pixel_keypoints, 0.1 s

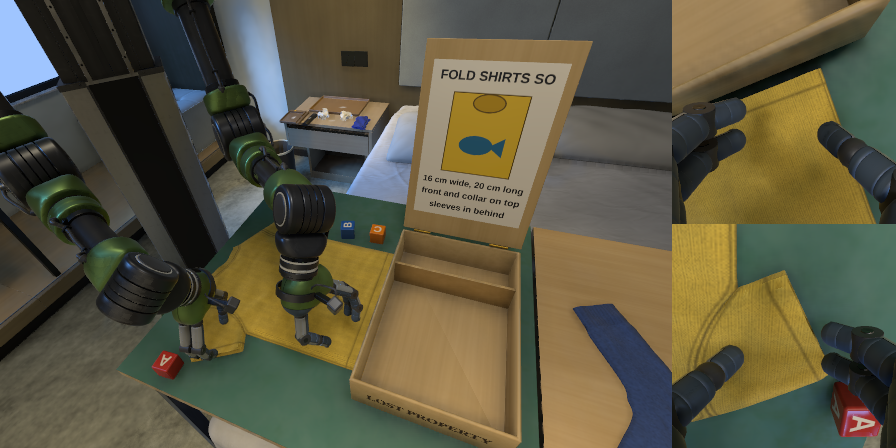R -231 210 642, 7 76 64, -18 64 -74, 52, tips 0 -36 146, 12 33 147, -12 33 147. L 2 182 600, 44 70 56, -69 66 -29, 48, tips 0 32 145, 12 -33 146, -12 -33 146. Base. Camera 607, -7 -75 -66

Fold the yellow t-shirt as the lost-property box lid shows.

R354605499385642495368687504t500504499i500497500m500497500 L475600494490680498512639509t500496500i500503500m500503500 B500500500
